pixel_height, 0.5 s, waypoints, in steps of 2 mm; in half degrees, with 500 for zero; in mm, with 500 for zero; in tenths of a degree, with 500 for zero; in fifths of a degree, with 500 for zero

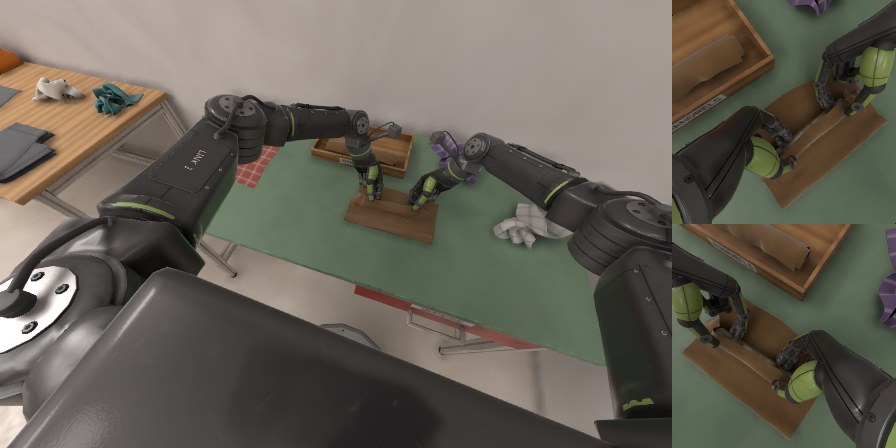R 230 541 402, -50 70 -51, 4 60 80, 24, tips 15 27 124, 24 66 125, 6 66 126, -10 40 66, -21 39 60. L 116 542 434, 6 70 -71, -47 -61 -64, 24, tips 15 -27 125, 23 -66 126, 6 -66 125, -10 -40 66, -21 -39 60. Base. Head 20 58. Camera 1428, 0 85 53, 100 0 0

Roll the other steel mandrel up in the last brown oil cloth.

R412206444500500500501t500500499m500500500r500500500l500500500 L372198444500500500499t500500500i500500500m501500500l500500500 B500500500
